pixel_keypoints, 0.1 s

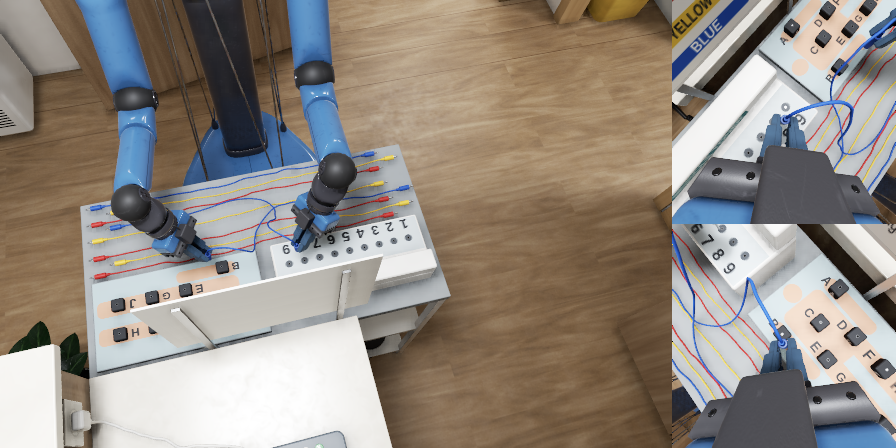R -309 69 1204, 46 50 74, -27 87 -42, 12. L -83 44 1200, -39 69 62, -69 -66 30, 12. Base. Camera 1248, 3 -41 -91

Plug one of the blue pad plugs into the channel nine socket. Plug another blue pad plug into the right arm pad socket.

R335510515375541508372552513 L478485511454533505460542508 B500500500
